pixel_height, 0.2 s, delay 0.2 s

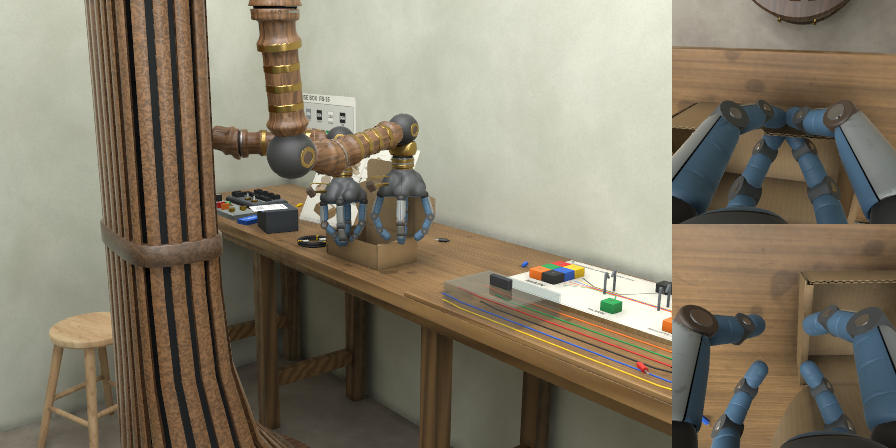R 172 497 1956, 0 100 -1, 14 1 99, 61, tips 0 -40 179, 40 0 179, 0 41 179, -40 0 178. L 21 538 2048, 4 98 -18, -98 7 16, 3, tips 0 15 177, 12 3 175, 0 -8 178, -10 1 178. Base. Camera 594, 0 23 97, 100 1 0

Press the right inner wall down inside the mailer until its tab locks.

R401240078501499500501t500500500i500500499m500500500r501500500 L344242051500501500497t500480487i476497483m500531476r532498477 B500500500
